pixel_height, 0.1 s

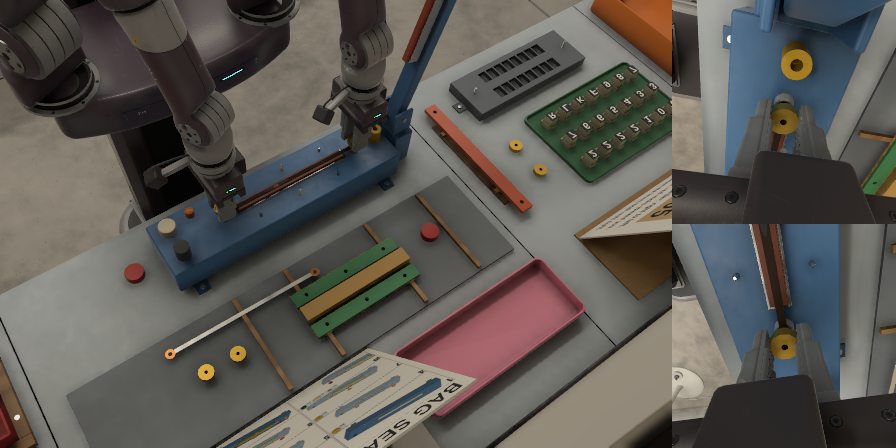R -148 882 555, 0 100 0, 58 0 -81, 23. L 74 883 707, -1 100 0, 58 1 -82, 23. Base. Camera 973, 4 86 51, 100 -5 0

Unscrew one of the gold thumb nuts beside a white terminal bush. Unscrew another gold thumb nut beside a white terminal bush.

R220205091501441501477 L354137090501440499477 B500500500
